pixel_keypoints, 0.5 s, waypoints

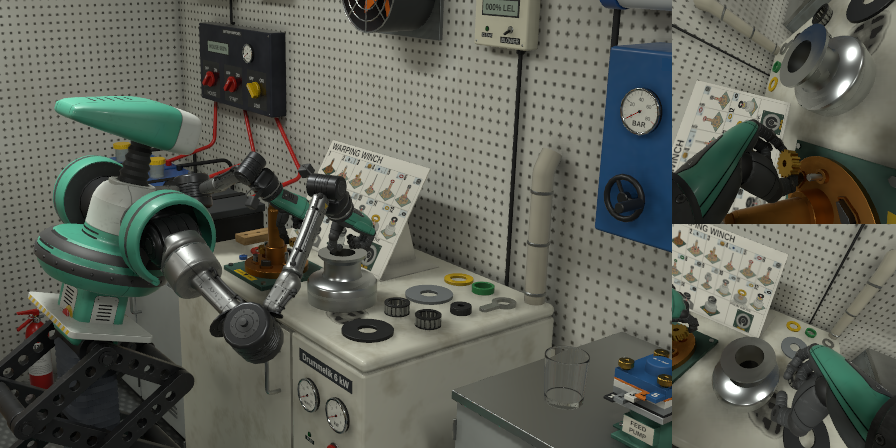R 20 59 2007, -20 82 54, 82 -16 55, 9, tips 18 30 106, 18 64 108, 7 43 74, -10 40 66, -21 39 59. L -95 39 2251, 2 80 60, -100 -4 8, 21, tips 15 -23 124, 16 -73 126, 6 -45 63, -10 -43 56, -22 -42 51. Base. Camera 1595, 0 -96 -29

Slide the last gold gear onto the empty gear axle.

R520471500502541499515537501t500499500i500500500m500500500r500500500l500500500 L448467499445527498456528499t501487497i501514497m500500500r500500500l501501500 B500500500
